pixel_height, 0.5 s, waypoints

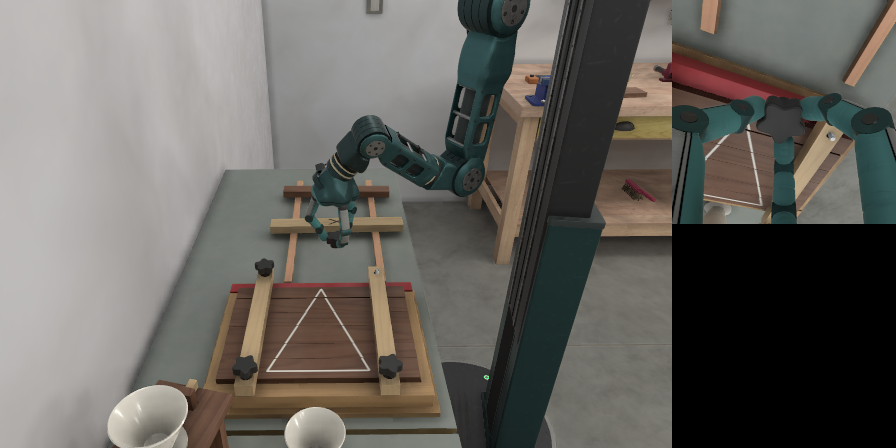R -3 591 928, 1 100 0, 99 -1 -16, 31, tips 0 -25 152, 20 11 152, -21 12 152. Base. Camera 739, 0 52 86, 100 1 0

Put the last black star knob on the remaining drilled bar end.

R340234153500500501485t500515493i485486491m514487492 B432497549
